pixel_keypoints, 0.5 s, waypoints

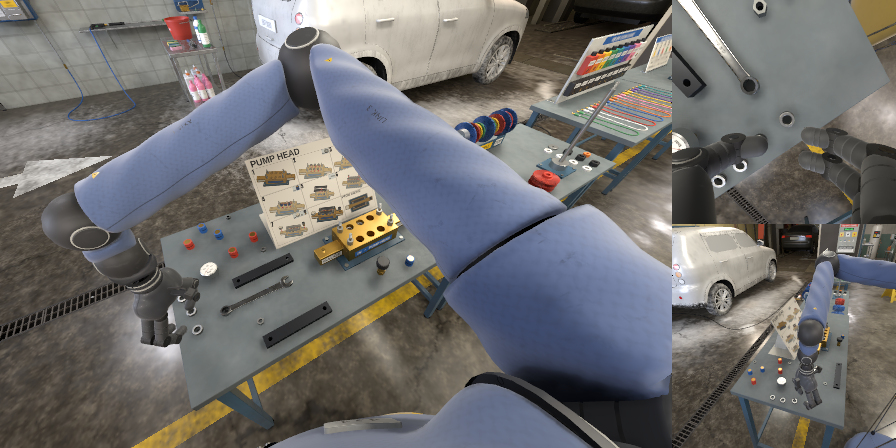R -382 239 652, 0 69 72, -15 71 -68, 36, tips 0 -30 159, 15 29 160, -15 28 160. Base. Head -15 46. Camera 697, 0 -69 -72

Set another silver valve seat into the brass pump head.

R345623566369641552360667563t500500500i500500500m500500500 B500500500
